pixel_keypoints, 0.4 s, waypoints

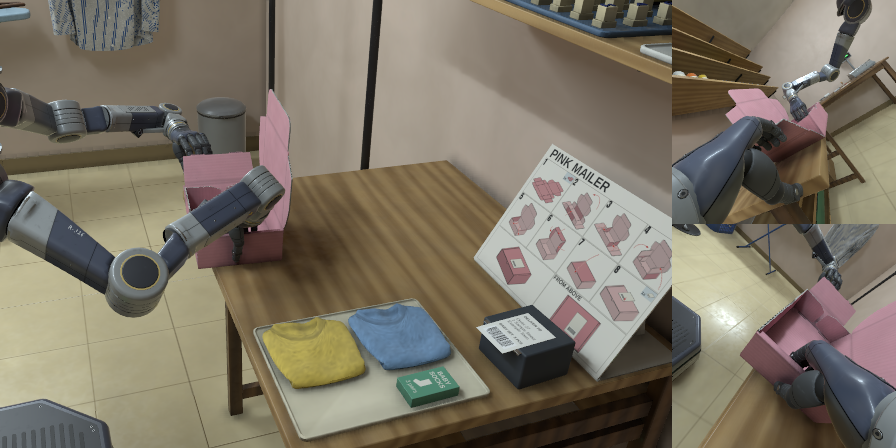R -211 66 1486, -5 87 48, -43 -46 78, 3, tips 18 43 123, 21 61 125, 4 59 124, -12 57 120, -27 59 109. L -367 -137 1789, 32 92 -21, -38 33 86, 67, tips 15 -5 124, 21 -88 125, 4 -88 125, -13 -89 122, -28 -88 109. Base. Camera 1596, 5 -87 -49

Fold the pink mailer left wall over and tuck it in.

R399472501402549502400544499t503535479i500478491m500490495r501498499l500500500 L354349483364423478372395475t500500500i500500500m500499500r500500500l500500500 B500500500
